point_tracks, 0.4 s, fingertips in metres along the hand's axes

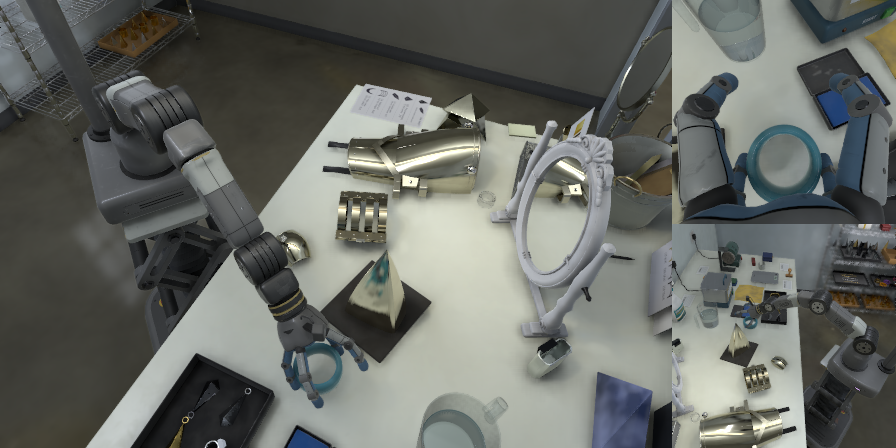R -12 251 779, 46 86 20, -85 37 38, 118, tips 0 -64 123, 64 0 123, 0 68 122, -68 0 122. Camera 865, -1 -62 -78
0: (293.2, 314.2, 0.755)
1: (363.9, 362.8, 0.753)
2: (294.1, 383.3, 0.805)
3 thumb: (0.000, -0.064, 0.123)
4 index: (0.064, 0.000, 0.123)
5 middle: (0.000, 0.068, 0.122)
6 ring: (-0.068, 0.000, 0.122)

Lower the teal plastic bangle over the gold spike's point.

0: (295.4, 308.9, 0.749)
1: (362.6, 359.2, 0.750)
2: (299.6, 377.8, 0.797)
5 middle: (0.000, 0.046, 0.125)
6 ring: (-0.046, 0.000, 0.125)
